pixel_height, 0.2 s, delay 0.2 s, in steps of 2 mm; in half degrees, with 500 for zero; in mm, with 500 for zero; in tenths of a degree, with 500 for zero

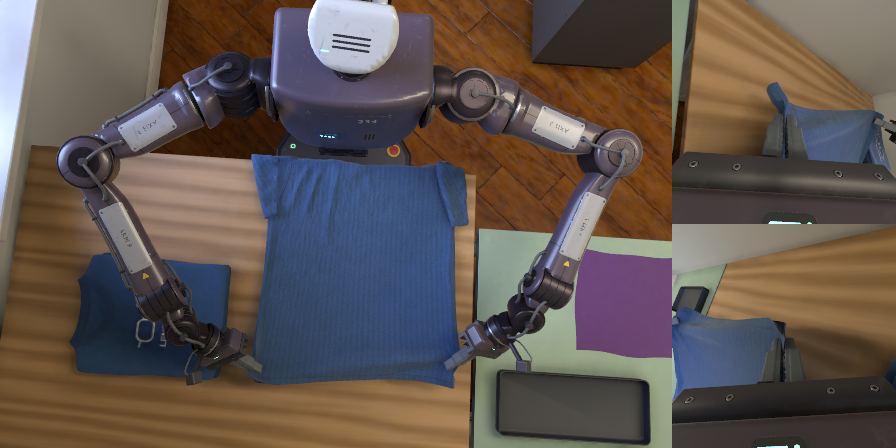R -173 1164 -158, 63 60 -49, -77 52 -36, 3. L 271 1171 -151, -63 53 -56, -73 -66 18, 3. Base. Camera 2074, 1 99 14, 100 -1 0

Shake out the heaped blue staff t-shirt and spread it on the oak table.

R253367456500500500497 L451363452500500500501 B540498500
